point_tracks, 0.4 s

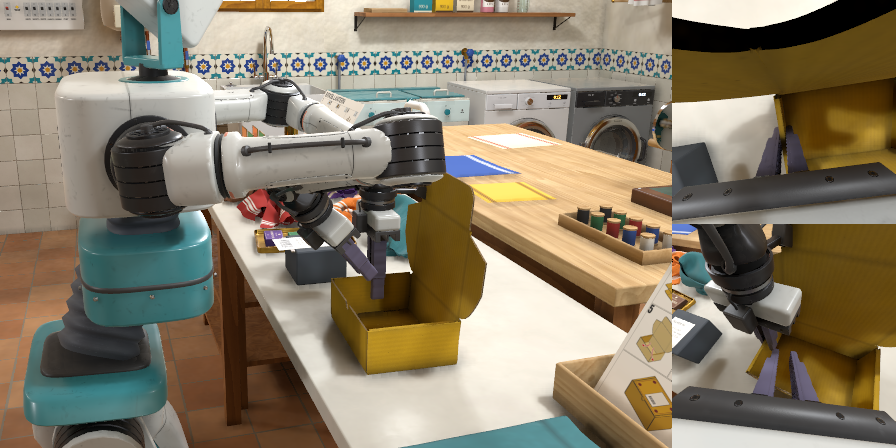R 50 80 1327, 50 59 64, 52 38 -76, 20. L 76 127 1416, -1 96 29, 25 28 -93, 9. Base. Camera 578, 1 -96 -29
0: (329.6, 228.3, 1.251)
1: (357.1, 262.9, 1.343)
2: (369.5, 272.4, 1.312)
10: (376.2, 229.5, 1.382)
11: (377.0, 292.4, 1.403)
12: (372.5, 286.9, 1.430)
base: (0.000, 0.000, 0.000)

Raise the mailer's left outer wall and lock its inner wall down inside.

0: (320.3, 230.4, 1.303)
1: (351.0, 263.2, 1.389)
2: (357.1, 267.8, 1.374)
10: (375.5, 231.1, 1.384)
11: (376.2, 293.9, 1.405)
12: (371.8, 288.4, 1.432)
